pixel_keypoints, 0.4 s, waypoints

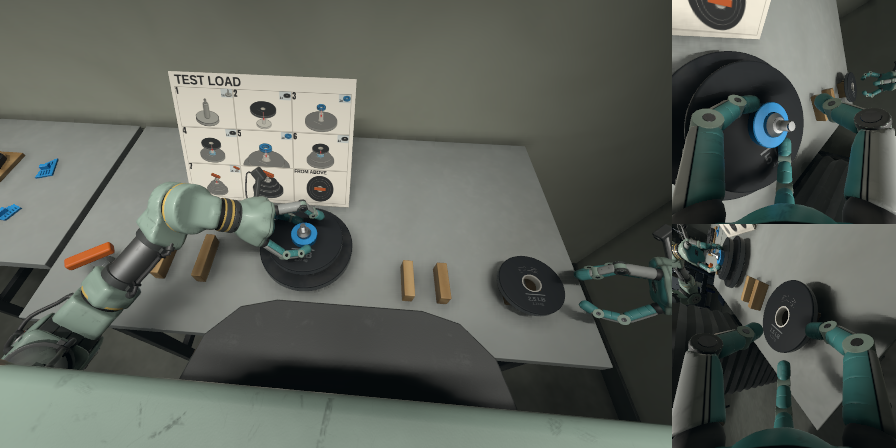R 473 115 564, -81 11 58, 52 60 61, 56, tips 0 -36 147, 31 18 147, -32 18 147. L -65 10 625, 77 15 62, 58 -57 -58, 69, tips 0 47 147, 35 -19 148, -35 -19 149. Base. Head 5 56. Camera 626, 0 -56 -83

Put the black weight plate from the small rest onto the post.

R840590500747575503747602497t500500500i500500500m500500500 L414488488484477473454526504t500518500i517490499m482489498 B500500500 E500500
